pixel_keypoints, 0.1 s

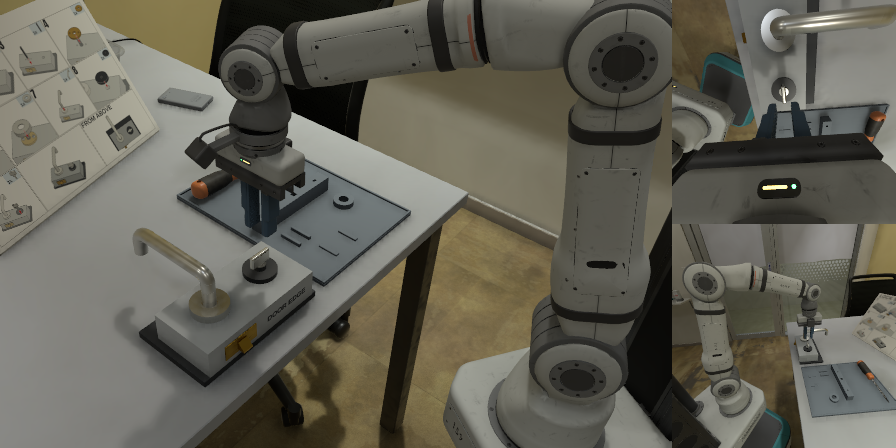R -100 -3 869, -6 78 62, -79 -42 45, 20. Base. Camera 691, 5 -78 -62

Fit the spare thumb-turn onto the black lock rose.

R425326468448467460404431481 B500500500
